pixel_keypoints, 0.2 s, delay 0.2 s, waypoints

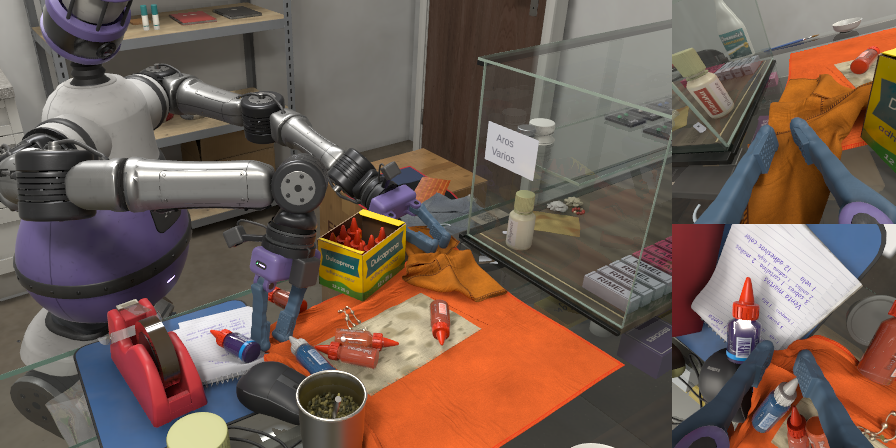R -85 147 858, -19 95 25, 64 -7 77, 24. L 166 29 1070, 66 58 -48, -73 34 -59, 16. Camera 564, -1 -88 -48

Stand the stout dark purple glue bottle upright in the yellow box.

R447550493418682494447667503 L549466501592533502606522501
